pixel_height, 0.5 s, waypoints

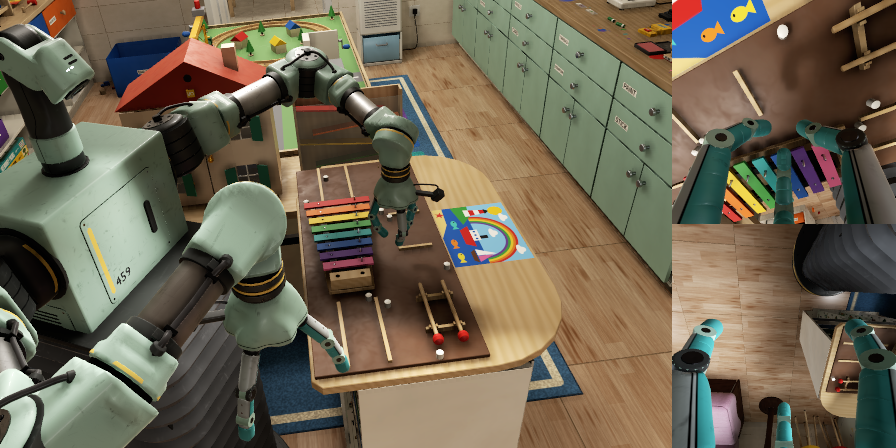R -115 565 465, 0 100 0, 35 0 93, 142, tips 0 -82 147, 71 41 147, -71 41 147. L 76 774 1014, -1 100 0, 20 0 -98, 34, tips 0 25 147, 21 -13 147, -22 -13 147. Base. Camera 863, -4 59 81, 100 7 0

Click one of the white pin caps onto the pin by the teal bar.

R276373298500500500500 L446251055499488499501t500501499i500500500m500500500 B500500500
